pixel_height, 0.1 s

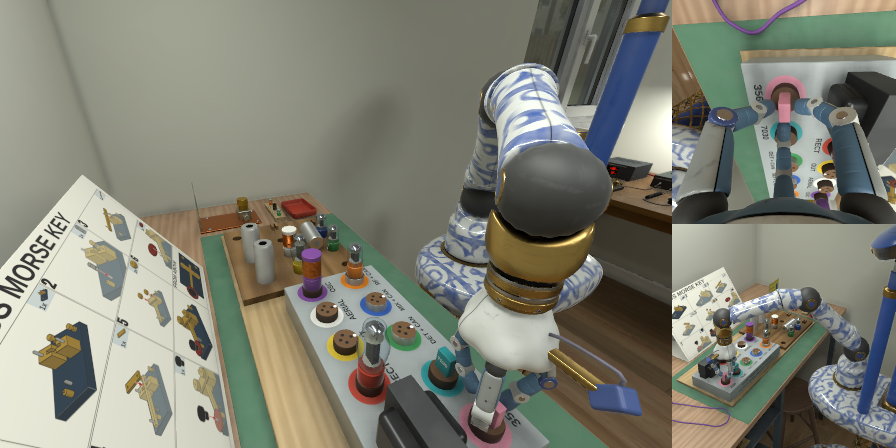R 179 330 226, 4 100 -1, -99 4 11, 25, tips 0 -20 147, 19 11 147, -17 9 147. Base. Camera 434, 1 44 90, 100 -1 0

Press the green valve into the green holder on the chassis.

R489382125500502501499t500499499i498499500m499501500 B500500500
